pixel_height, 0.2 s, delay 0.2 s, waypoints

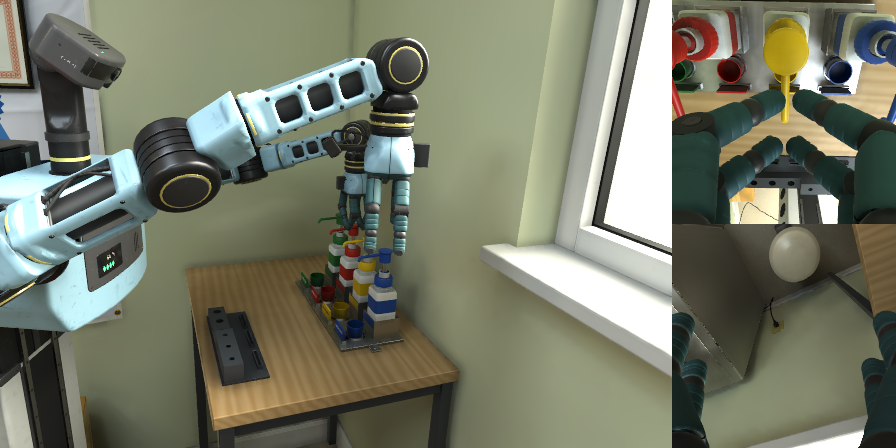R 76 221 671, -1 100 0, 7 0 100, 112, tips 19 -66 131, 19 66 131, -19 66 131, -19 -66 131. L 59 381 1183, 1 100 0, 35 0 -94, 4, tips 18 13 130, 19 -7 128, -19 -8 128, -19 9 129. Base. Camera 642, 1 31 95, 100 -4 0

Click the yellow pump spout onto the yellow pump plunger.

R382228420500500500500 L315222271502500500556t500525501i500468503m500470502r500528502 B500500500
